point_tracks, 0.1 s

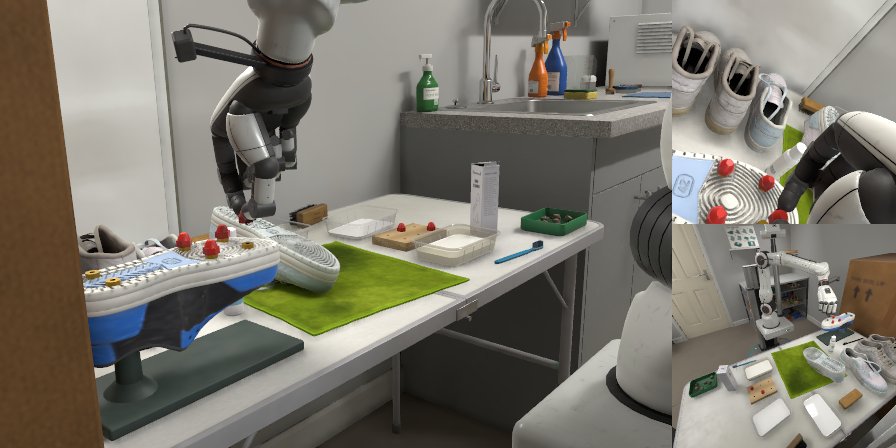R -107 -7 802, 3 97 25, -45 -21 87, 2, tips 24 48 155, 26 80 157, 9 64 89, -14 61 79, -31 59 72. Base. Camera 1072, -3 -97 -24
0: (241.0, 118.5, 0.773)
1: (250.6, 219.4, 0.793)
2: (244.6, 215.8, 0.812)
3: (0.024, 0.048, 0.155)
4: (0.026, 0.080, 0.157)
5: (0.009, 0.064, 0.089)
6: (-0.014, 0.061, 0.079)
7: (-0.031, 0.059, 0.072)
base: (0.000, 0.000, 0.000)

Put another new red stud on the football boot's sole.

0: (241.0, 132.0, 0.776)
1: (250.3, 231.9, 0.797)
2: (244.9, 228.4, 0.815)
3: (0.025, 0.055, 0.152)
4: (0.027, 0.074, 0.154)
6: (-0.014, 0.062, 0.079)
7: (-0.031, 0.059, 0.073)
